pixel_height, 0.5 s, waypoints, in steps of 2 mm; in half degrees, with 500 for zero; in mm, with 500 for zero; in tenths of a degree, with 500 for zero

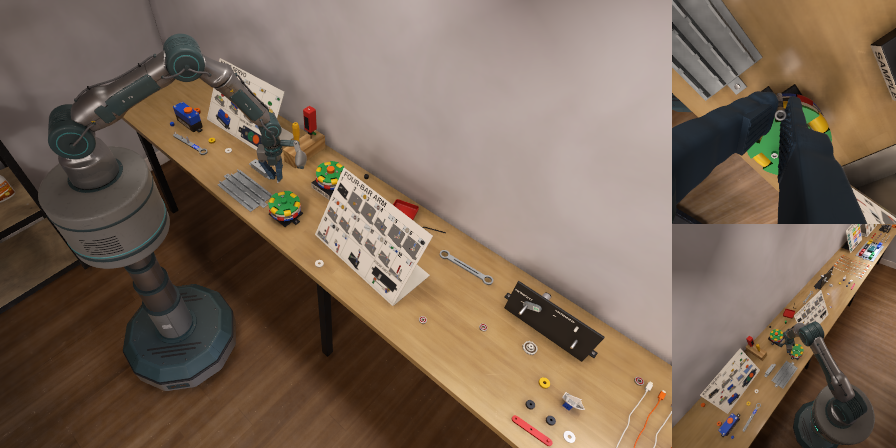R -244 1277 1317, 2 100 0, 99 -2 -10, 8. Base. Camera 2235, -1 77 64, 100 1 0

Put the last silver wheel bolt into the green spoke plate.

R289193475499512498492 B500500500
